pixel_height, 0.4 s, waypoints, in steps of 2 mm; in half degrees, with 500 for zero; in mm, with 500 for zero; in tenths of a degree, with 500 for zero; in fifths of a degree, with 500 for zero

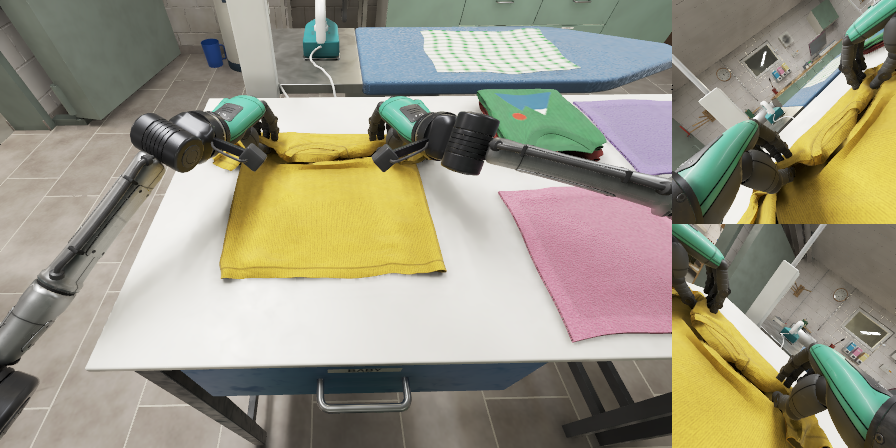R 80 356 499, -19 87 46, -33 -50 80, 12, tips 16 32 124, 21 59 125, 4 59 126, -13 56 122, -28 58 109. L -125 355 500, 17 87 47, -32 50 -81, 10, tips 15 -34 125, 21 -59 125, 4 -57 125, -13 -56 122, -28 -58 110. Base. Head 0 42. Camera 1282, 0 76 65, 100 0 0

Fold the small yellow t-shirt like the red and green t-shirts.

R378142462500500500488t500506500i500491500m500490500r501491499l501491500 L267140464500500500490t500492500i500508500m500509500r500507500l501509500 B500500500
